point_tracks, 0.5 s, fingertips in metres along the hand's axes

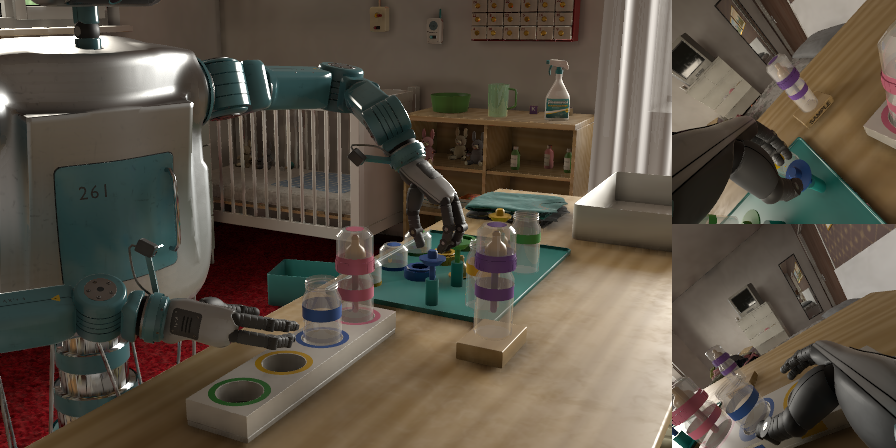R -91 132 1095, 75 9 66, 63 19 -75, 72, tips 15 3 124, 22 90 126, 5 90 125. L 161 31 1353, 1 97 26, -79 -15 60, 29, tips 15 -24 124, 21 -68 125, 4 -70 125. Base. Camera 1291, -1 -97 -25
0: (191.4, 319.2, 1.016)
1: (249.2, 311.0, 1.130)
2: (288.2, 330.3, 1.060)
3 thumb: (0.015, 0.003, 0.124)
4 index: (0.022, 0.090, 0.126)
5 middle: (0.005, 0.090, 0.125)
10: (432.5, 170.8, 1.322)
11: (418.6, 238.9, 1.367)
12: (444.0, 243.7, 1.338)
13 thumb: (0.015, -0.024, 0.124)
14 index: (0.021, -0.068, 0.125)
15 middle: (0.004, -0.070, 0.125)
base: (0.000, 0.000, 0.000)

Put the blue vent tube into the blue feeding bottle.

0: (191.4, 319.2, 1.016)
1: (249.1, 311.0, 1.130)
2: (288.2, 330.3, 1.060)
3 thumb: (0.015, 0.002, 0.124)
4 index: (0.022, 0.091, 0.126)
10: (432.0, 177.5, 1.325)
11: (420.1, 245.6, 1.368)
12: (441.7, 249.8, 1.343)
13 thumb: (0.016, -0.030, 0.123)
14 index: (0.021, -0.064, 0.125)
15 middle: (0.004, -0.067, 0.125)
